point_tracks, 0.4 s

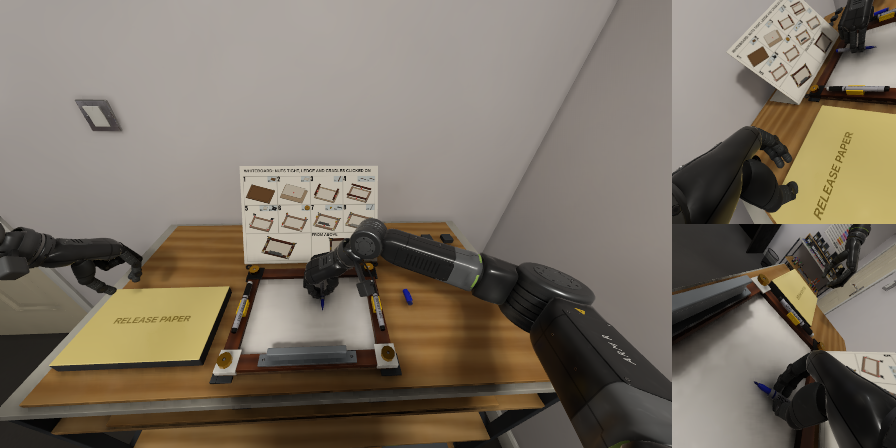R -37 180 594, -2 70 71, -100 2 -5, 8, tips 14 34 124, 24 57 126, 6 58 125, -10 43 56, -22 42 51. L -471 128 492, -1 81 58, -49 50 -71, 26, tips 15 -26 124, 23 -67 125, 6 -68 125, -10 -40 66, -21 -39 59. Base. Head -8 30. Camera 533, 2 -81 -58
0: (319.5, 265.0, 0.508)
1: (326.2, 290.6, 0.594)
2: (315.6, 290.9, 0.593)
3: (0.014, 0.034, 0.124)
4: (0.024, 0.057, 0.126)
5: (0.006, 0.058, 0.125)
6: (-0.010, 0.043, 0.056)
7: (-0.022, 0.042, 0.051)
10: (86.1, 239.2, 0.422)
11: (108.1, 288.7, 0.476)
12: (132.8, 274.2, 0.509)
13: (0.015, -0.026, 0.124)
14: (0.023, -0.067, 0.125)
15: (0.006, -0.068, 0.125)
16: (-0.010, -0.040, 0.066)
17: (-0.021, -0.039, 0.059)
base: (0.000, 0.000, 0.000)
head: (-0.139, 0.523)

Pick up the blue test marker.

0: (319.6, 265.0, 0.509)
1: (327.4, 290.5, 0.595)
2: (314.4, 290.9, 0.593)
3: (0.014, 0.032, 0.125)
4: (0.024, 0.060, 0.126)
5: (0.006, 0.060, 0.125)
7: (-0.021, 0.041, 0.052)
10: (86.0, 239.2, 0.422)
11: (107.9, 288.8, 0.476)
12: (132.8, 274.2, 0.509)
14: (0.023, -0.068, 0.125)
16: (-0.010, -0.040, 0.065)
head: (-0.140, 0.523)
